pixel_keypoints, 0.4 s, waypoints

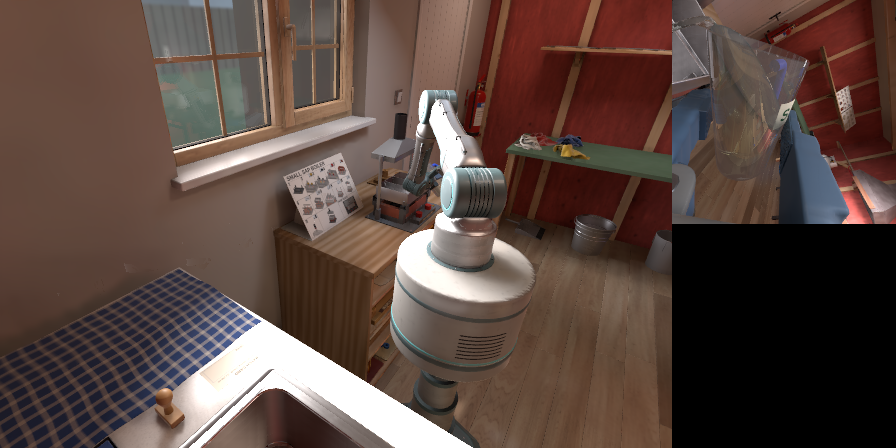R 475 -224 1651, 62 -26 74, 56 -50 -66, 77. Base. Camera 822, 1 -88 -48

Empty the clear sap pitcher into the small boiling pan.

R590432501595434497608416503 B500500500
